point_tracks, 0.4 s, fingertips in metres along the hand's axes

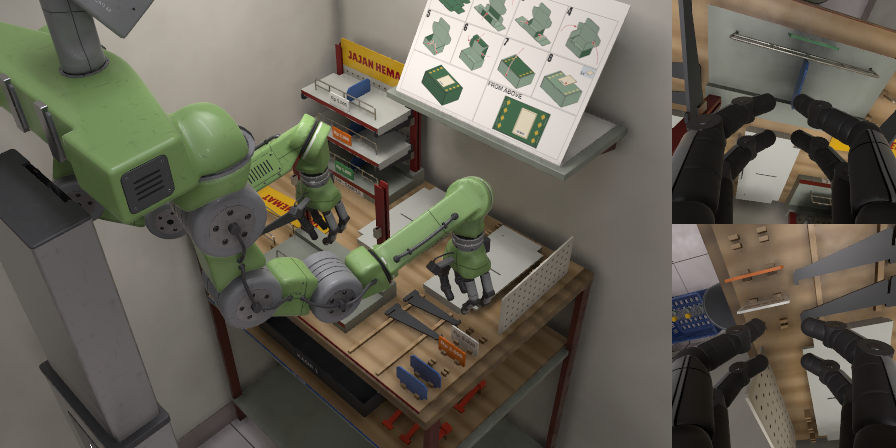R 261 150 1494, 7 78 62, -51 -51 69, 30, tips 19 -23 146, 18 23 146, -18 23 147, -18 -23 146. L -24 17 1588, 11 72 68, -82 -32 48, 14, tips 19 15 147, 18 -15 147, -18 -15 146, -18 15 147. Base. Camera 2062, -6 -76 -64
0: (465.9, 252.5, 1.419)
1: (471.5, 304.1, 1.477)
2: (455.9, 290.0, 1.511)
3 thumb: (0.019, -0.023, 0.146)
4 index: (0.018, 0.023, 0.146)
5 middle: (-0.018, 0.023, 0.147)
6 ring: (-0.018, -0.023, 0.146)
10: (316.6, 188.8, 1.506)
11: (317.5, 228.1, 1.596)
12: (330.2, 233.3, 1.580)
13 thumb: (0.019, 0.015, 0.147)
14 index: (0.018, -0.015, 0.147)
15 middle: (-0.018, -0.015, 0.146)
16 ring: (-0.018, 0.015, 0.147)
base: (0.000, 0.000, 0.000)

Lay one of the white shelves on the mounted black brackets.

0: (465.7, 252.4, 1.419)
1: (471.3, 304.1, 1.477)
2: (455.7, 289.9, 1.511)
3 thumb: (0.019, -0.023, 0.147)
10: (316.4, 188.8, 1.506)
11: (317.3, 228.1, 1.596)
12: (330.1, 233.2, 1.580)
15 middle: (-0.018, -0.016, 0.146)
base: (0.015, -0.019, 0.168)
